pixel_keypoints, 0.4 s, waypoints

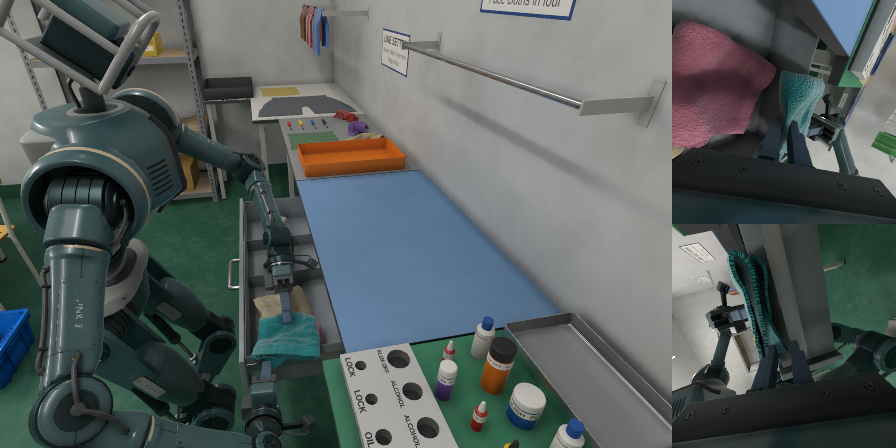R -150 324 845, -12 -33 94, 1 94 33, 18. L -118 230 938, 17 93 -34, 13 -36 -92, 10. Base. Camera 1472, 0 -86 -52

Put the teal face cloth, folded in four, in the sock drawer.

R428778506430705506432726506 L445568501451638504451641496 B500500500
